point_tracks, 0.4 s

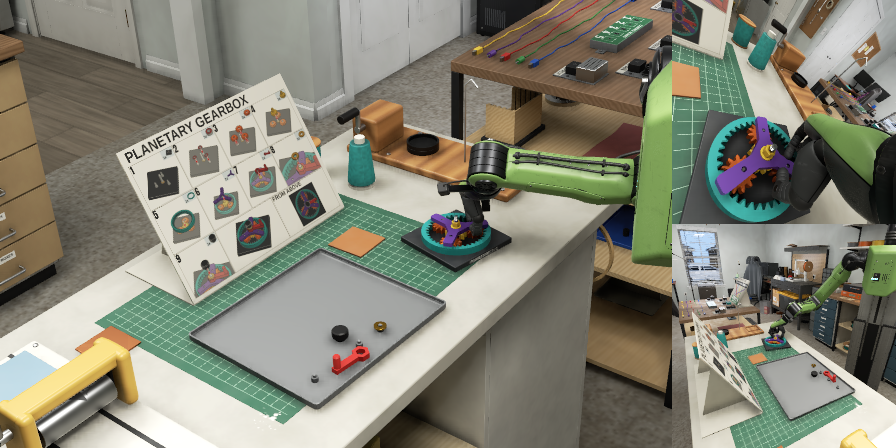R 263 8 1957, 12 84 54, -8 -53 84, 6, tips 18 31 107, 18 60 108, 7 45 63, -10 43 55. Base. Camera 1060, -6 -85 -52
0: (469.4, 173.2, 1.893)
1: (473.7, 231.0, 1.946)
2: (471.1, 223.8, 1.968)
3: (0.018, 0.031, 0.107)
4: (0.018, 0.060, 0.108)
5: (0.007, 0.045, 0.063)
6: (-0.010, 0.043, 0.055)
base: (0.000, 0.000, 0.000)

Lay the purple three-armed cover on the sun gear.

0: (469.3, 173.2, 1.893)
1: (473.7, 231.2, 1.945)
2: (471.0, 223.6, 1.968)
3: (0.018, 0.029, 0.107)
4: (0.018, 0.061, 0.108)
5: (0.007, 0.044, 0.063)
